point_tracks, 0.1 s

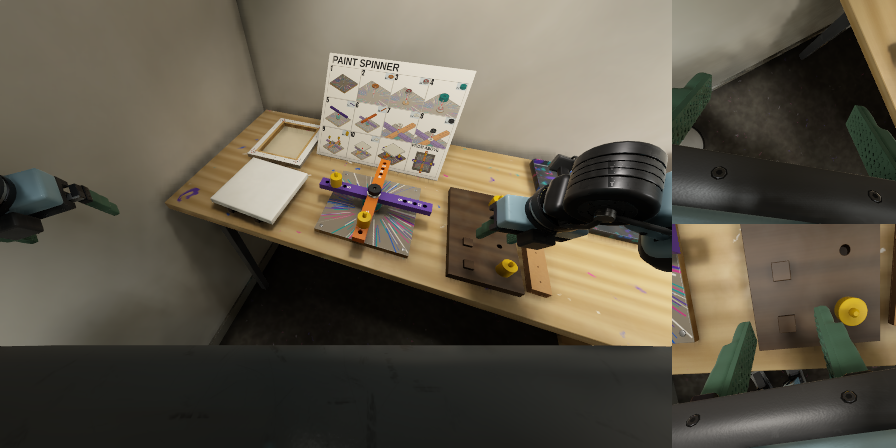R 320 22 452, 6 32 95, 98 17 -12, 48. L -461 -4 395, -22 24 95, 86 -41 30, 110. Base. Head 0 53. Camera 504, 0 -60 -80
0: (545.7, 212.4, 0.339)
1: (478.1, 231.2, 0.456)
2: (514.4, 237.3, 0.448)
10: (-16.4, 196.6, 0.282)
11: (112.9, 206.5, 0.415)
12: (21.6, 236.8, 0.376)
base: (0.000, 0.000, 0.000)
head: (0.000, 0.924)

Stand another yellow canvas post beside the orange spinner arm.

0: (567.8, 225.7, 0.347)
1: (497.9, 240.1, 0.466)
2: (534.8, 249.5, 0.453)
10: (-16.2, 196.5, 0.282)
11: (112.9, 206.5, 0.415)
12: (21.6, 236.8, 0.375)
